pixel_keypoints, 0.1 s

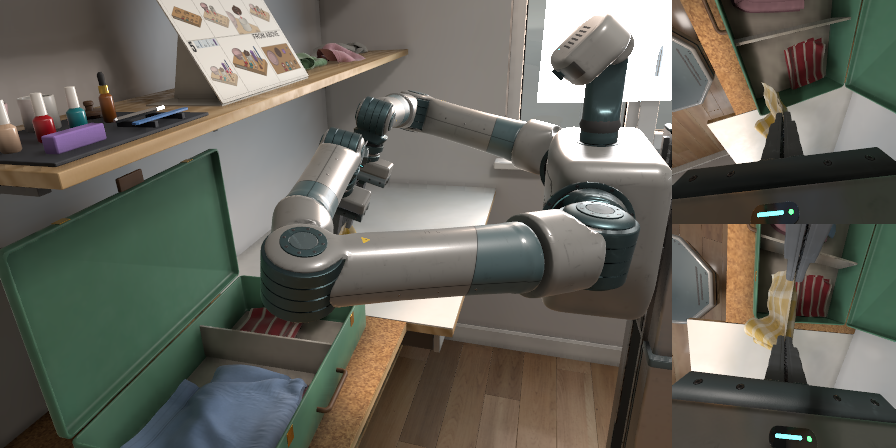R 26 -7 1219, -22 86 46, -92 -35 20, 2. L -13 38 1119, -9 66 75, -92 -35 19, 2. Base. Camera 738, -7 -92 -38

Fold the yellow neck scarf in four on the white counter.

R522426500513496501507493499 L498468500489523499497526500 B500500500
